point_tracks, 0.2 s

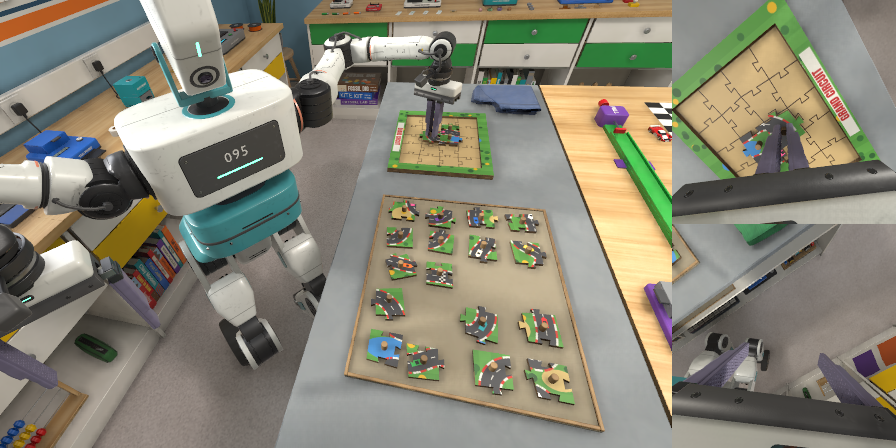R -332 174 475, 8 70 71, -81 47 -36, 128. L 312 -299 1088, 9 70 71, -76 -42 50, 10. Base. Camera 628, -8 -70 -71
0: (41.8, 300.2, 0.390)
1: (153.7, 315.7, 0.502)
2: (42.9, 378.3, 0.448)
10: (435.5, 95.2, 1.002)
11: (426.7, 129.6, 1.095)
12: (435.1, 132.2, 1.080)
base: (0.000, 0.000, 0.000)

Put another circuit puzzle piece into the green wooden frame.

0: (43.2, 300.0, 0.390)
1: (154.6, 315.6, 0.503)
2: (43.9, 378.0, 0.449)
10: (435.2, 99.3, 1.011)
11: (427.6, 133.6, 1.102)
12: (433.2, 135.4, 1.092)
